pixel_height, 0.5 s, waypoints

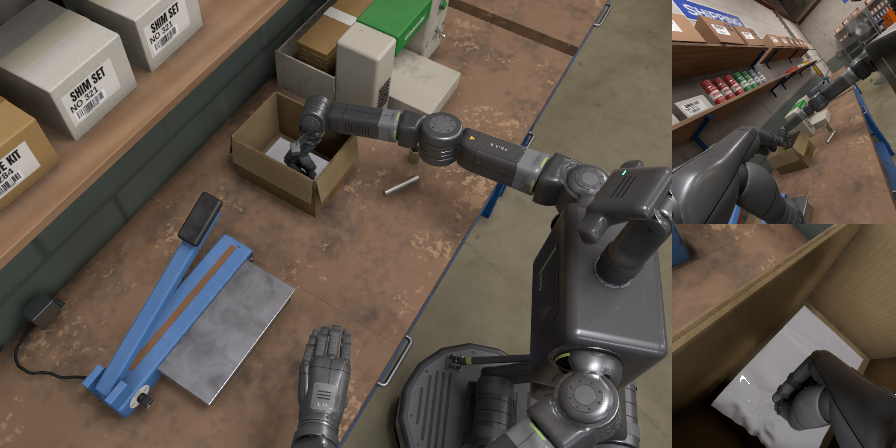R -44 1274 938, 38 88 -29, -83 46 31, 0, tips 13 41 124, 21 48 125, 4 47 125, -12 47 122, -27 49 109. L 24 953 316, 8 84 54, -11 54 -83, 96, tips 15 12 123, 21 -106 124, 4 -106 125, -13 -107 122, -28 -104 102. Camera 1294, 2 85 53, 100 -2 0

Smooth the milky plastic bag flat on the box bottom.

R308177028500500500500t503514495i499492497m500497499r500500500l500500500 L337367340
